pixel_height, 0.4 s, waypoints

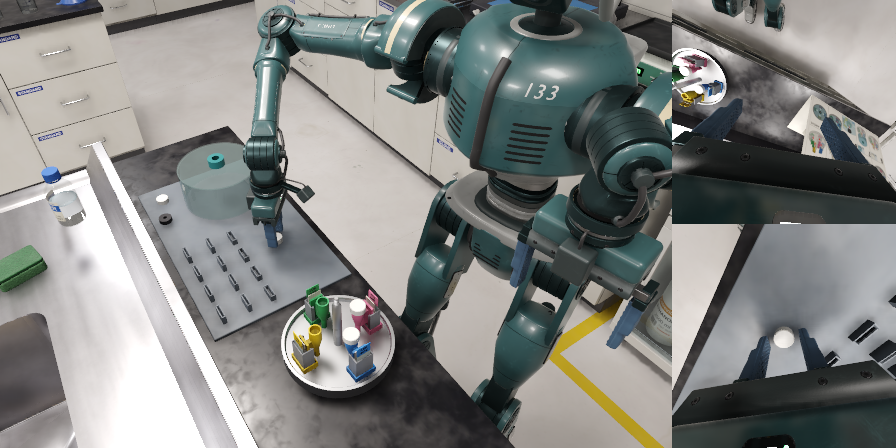R -153 769 815, 1 100 -1, -15 0 -99, 41. L 248 472 375, 0 100 0, 68 0 -73, 110. Base. Camera 797, -2 67 74, 100 3 0

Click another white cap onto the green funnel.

R275235022 B500500500
